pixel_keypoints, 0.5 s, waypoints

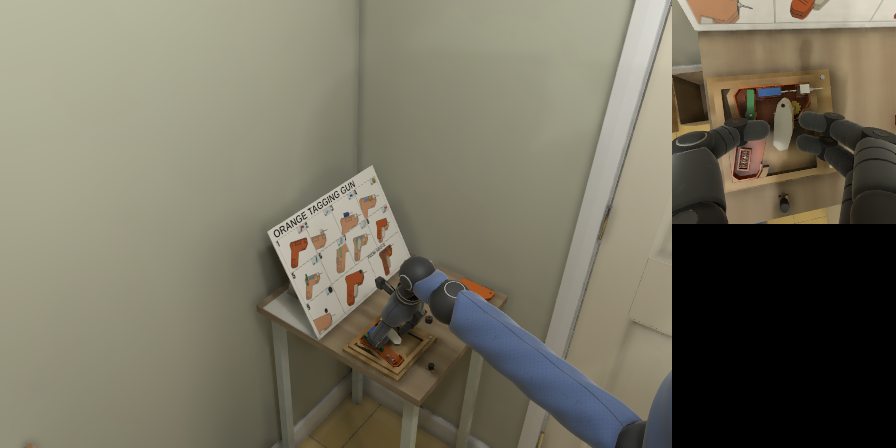R 134 266 1435, -13 61 78, 74 -46 49, 33, tips 0 -29 159, 15 27 160, -15 26 160. Base. Camera 1056, -1 -83 -56

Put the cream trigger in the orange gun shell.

R565625500549668503558656497t500512500i500492500m500492500 B500500500
